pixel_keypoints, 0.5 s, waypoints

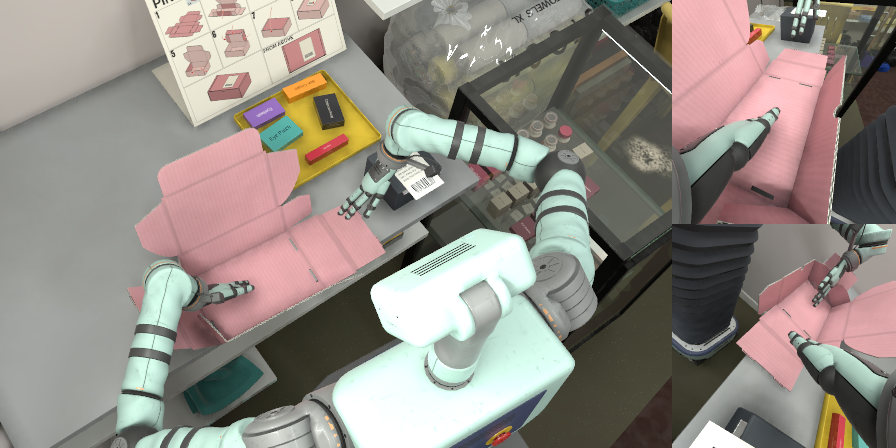R 93 -56 1657, 19 36 91, -86 51 -2, 24, tips 46 88 62, 22 121 81, 4 128 86. L -190 188 1552, 41 79 45, -20 56 -80, 26, tips 47 -87 63, 22 -119 83, 13 -133 80. Base. Camera 2340, 7 -48 -87

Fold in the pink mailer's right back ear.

R533421501550450501535464501t501500501i500499501m500500500 L372574507398655507403640500t500499499i500498497m473516515 B500500500
